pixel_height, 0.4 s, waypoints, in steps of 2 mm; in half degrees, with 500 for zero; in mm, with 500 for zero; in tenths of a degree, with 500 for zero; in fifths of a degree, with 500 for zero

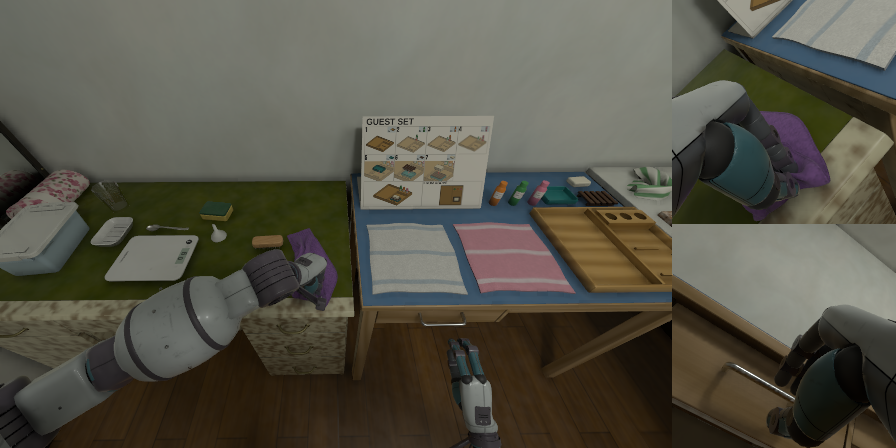R 311 737 249, -1 24 97, 0 -97 24, 26, tips 21 35 153, 30 81 154, 5 81 154. L -60 644 372, 0 100 0, -34 0 -94, 0, tips 21 -43 155, 29 -63 155, 6 -63 154. Base. Head 0 46. Camera 1393, 0 72 70, 100 0 0

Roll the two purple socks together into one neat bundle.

R453350328t500501500i500501500m500501501 L313284383493490503500t502475492i500514494m500505498 B500500500
